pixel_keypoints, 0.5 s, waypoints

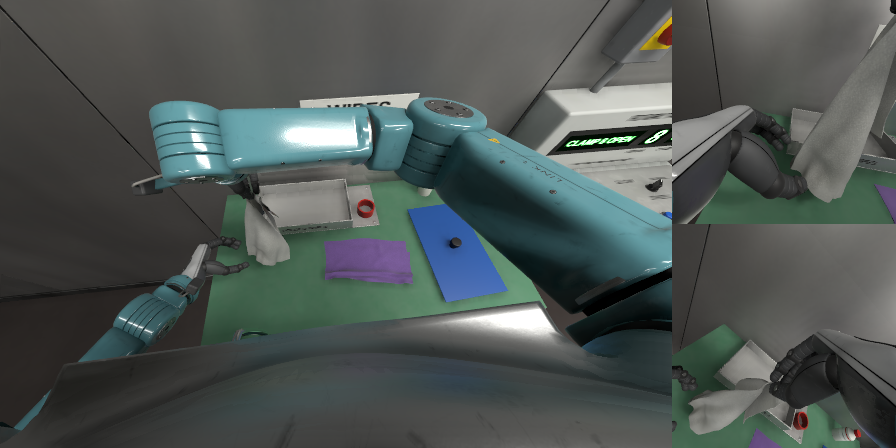R -171 -65 451, 0 52 85, -11 -85 52, 0, tips 16 39 123, 24 53 125, 6 52 125. L -251 80 582, 63 0 77, 53 72 -44, 50, tips 15 -14 124, 24 -79 125, 6 -80 125. Base. Head -7 58. Camera 667, 0 -53 -85

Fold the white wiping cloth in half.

R390376499414456499415444499t500508498i499497499m500496498 L364550524421554519407521521t500500500i500501500m500500500 B500500500 E501500
